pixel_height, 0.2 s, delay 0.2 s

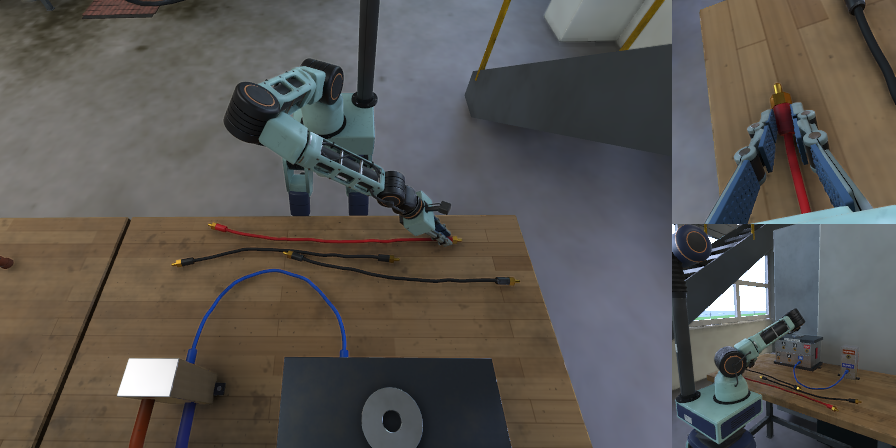R 292 837 471, 64 77 -3, -6 0 -100, 19. Base. Camera 865, -2 85 53, 100 3 0

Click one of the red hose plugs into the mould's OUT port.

R447230071500503500481 B500500500
